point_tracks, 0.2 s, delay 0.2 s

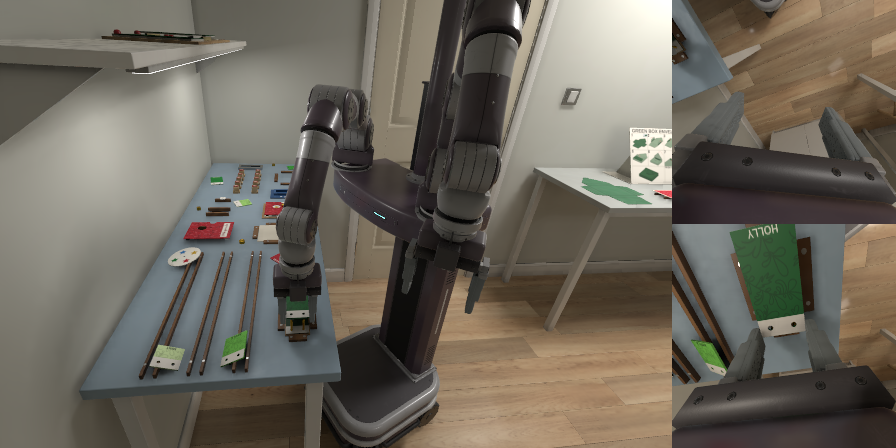R -84 198 736, -5 87 48, 99 -2 14, 51. L 173 118 572, -6 88 47, 91 24 -34, 94. Base. Camera 586, 6 -88 -48
0: (296.3, 269.4, 0.678)
1: (280.0, 314.8, 0.731)
2: (312.9, 312.8, 0.741)
10: (452.7, 230.9, 0.515)
11: (471.8, 303.1, 0.553)
12: (403.9, 282.0, 0.591)
base: (0.000, 0.000, 0.000)

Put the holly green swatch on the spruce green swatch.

0: (296.6, 272.8, 0.673)
1: (281.9, 318.2, 0.726)
2: (311.7, 316.5, 0.735)
10: (452.7, 230.9, 0.515)
11: (471.8, 303.1, 0.553)
12: (403.9, 281.9, 0.591)
